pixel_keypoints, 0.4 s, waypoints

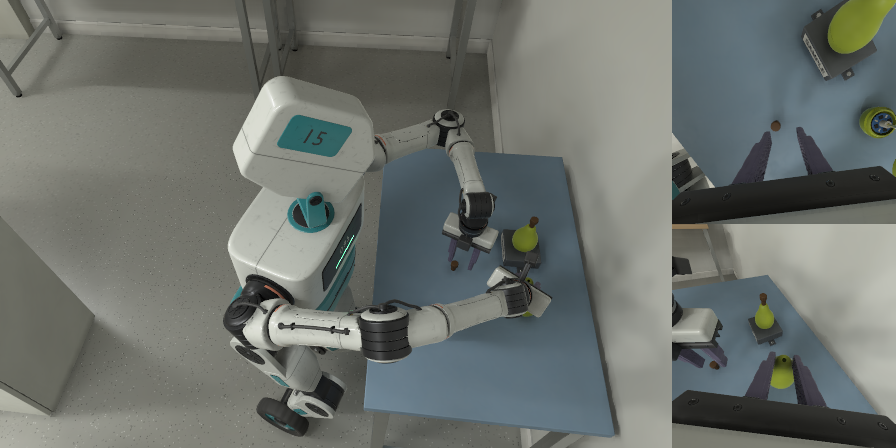R 470 142 1245, 47 -3 88, 76 52 -39, 32. L 348 101 1412, 5 56 82, 87 39 -32, 46. Base. Camera 1294, -3 -58 -81

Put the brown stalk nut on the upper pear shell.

R690580521701573508707582516 L625513515630555514607543511 B500500500
